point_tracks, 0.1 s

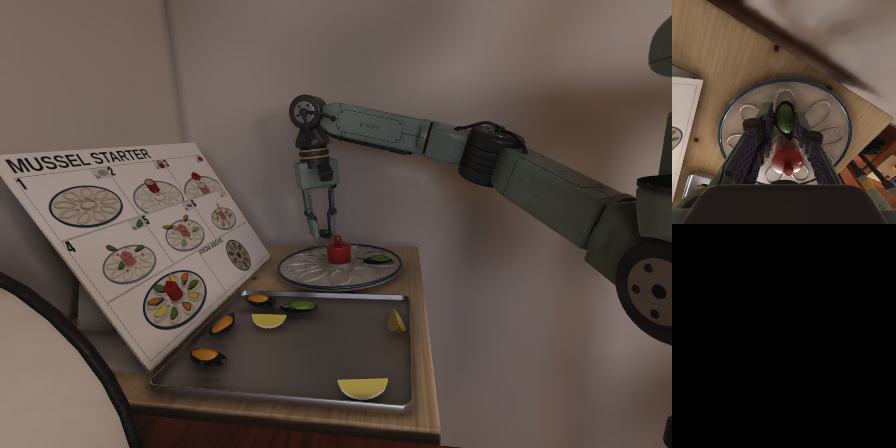R -29 7 821, 10 96 25, 95 -17 27, 27. Base. Camera 270, -5 -97 -24
0: (315.5, 172.3, 0.790)
1: (311.6, 227.9, 0.814)
2: (331.8, 224.2, 0.827)
base: (0.000, 0.000, 0.000)

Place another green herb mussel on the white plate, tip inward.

0: (316.0, 177.1, 0.793)
1: (312.5, 232.3, 0.817)
2: (331.6, 228.7, 0.829)
